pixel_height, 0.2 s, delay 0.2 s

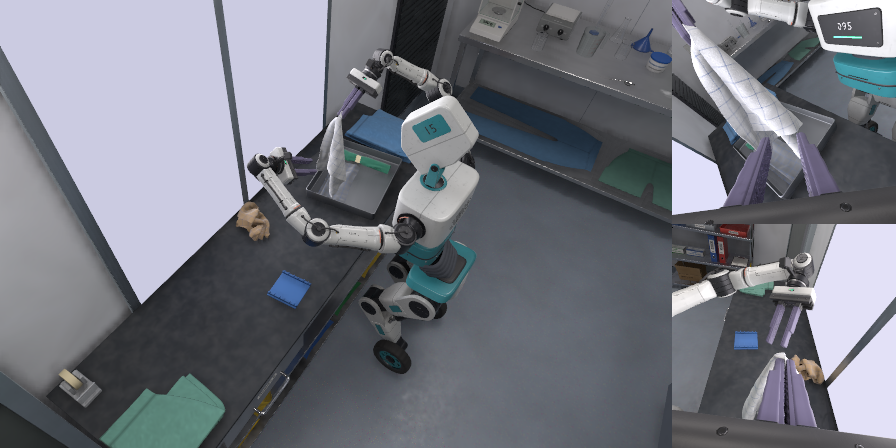R 85 1122 1430, -56 59 -58, -75 -7 66, 2. L -27 1268 1291, 68 51 53, 40 35 -85, 36. Base. Camera 1639, 4 78 62, 100 -6 0

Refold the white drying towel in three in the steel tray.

R342115516504484508501 L311166366495498492500
